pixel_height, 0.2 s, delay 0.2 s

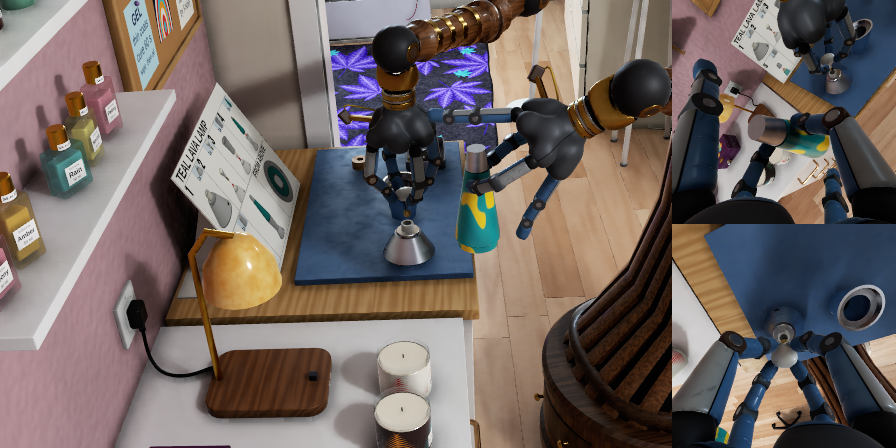R 45 843 1458, 0 100 0, 93 0 37, 34, tips 0 -26 178, 27 0 179, 0 27 178, -27 0 178. L 160 706 1253, -78 57 27, 33 0 94, 37, tips 0 26 178, 123 0 175, 0 -30 178, -123 0 175. Base. Camera 993, -5 53 85, 99 10 0

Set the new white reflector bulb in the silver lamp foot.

R404194143500500500486t500509495i486500493m500485493r513501494 L479173288500500500485t499477487i506500495m502534479r494500495 B500500500
